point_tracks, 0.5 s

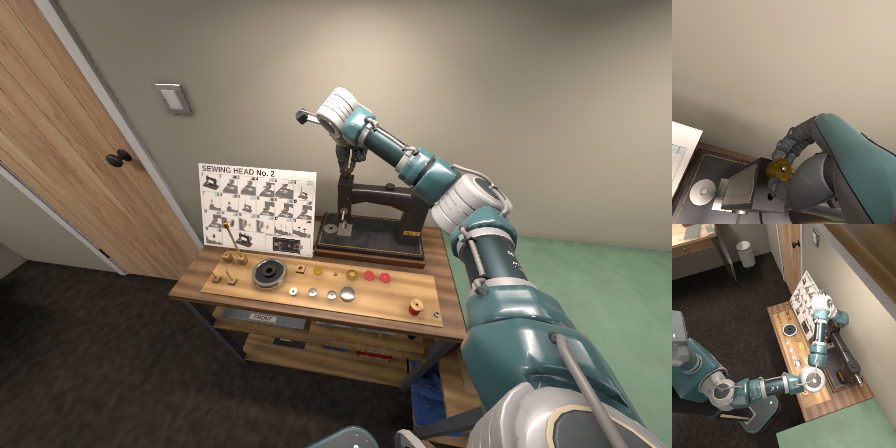R 32 -164 681, -1 72 69, 41 -63 66, 19, tips 15 28 124, 25 61 125, 6 64 125, -9 41 57, -21 41 52. Base. Head -21 44. Camera 653, 0 -72 -69
0: (347.2, 129.2, 0.597)
1: (343.0, 172.2, 0.668)
2: (347.9, 166.1, 0.693)
3: (0.015, 0.028, 0.124)
4: (0.025, 0.061, 0.125)
5: (0.006, 0.064, 0.125)
6: (-0.009, 0.041, 0.057)
7: (-0.021, 0.041, 0.052)
base: (0.000, 0.000, 0.000)
head: (-0.360, 0.762)

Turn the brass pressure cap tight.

0: (347.2, 128.9, 0.597)
1: (344.6, 173.1, 0.663)
2: (347.0, 165.0, 0.697)
3: (0.015, 0.023, 0.124)
4: (0.025, 0.067, 0.126)
5: (0.006, 0.069, 0.125)
6: (-0.009, 0.041, 0.058)
7: (-0.021, 0.040, 0.053)
